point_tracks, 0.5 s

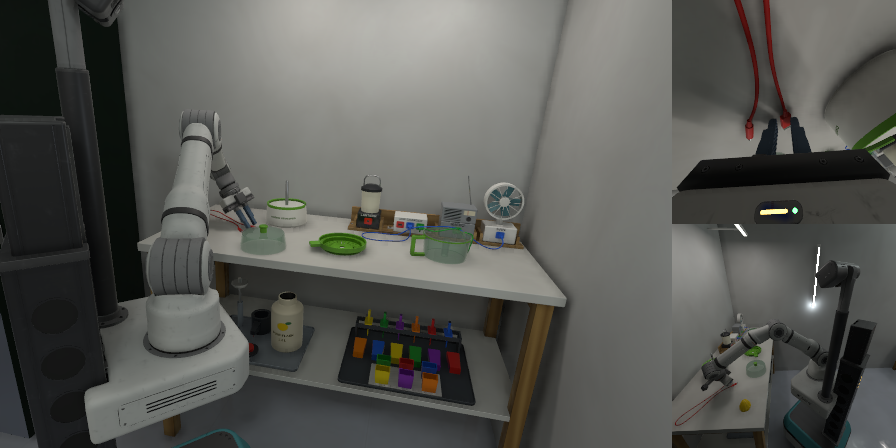R -311 -2 1402, 48 86 14, 66 -47 59, 18. Base. Camera 452, 6 -95 -30
0: (232.3, 193.5, 1.385)
1: (245.2, 224.8, 1.391)
2: (253.5, 220.0, 1.413)
base: (0.000, 0.000, 0.000)

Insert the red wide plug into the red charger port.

0: (233.4, 193.4, 1.389)
1: (246.3, 224.7, 1.394)
2: (254.5, 219.9, 1.417)
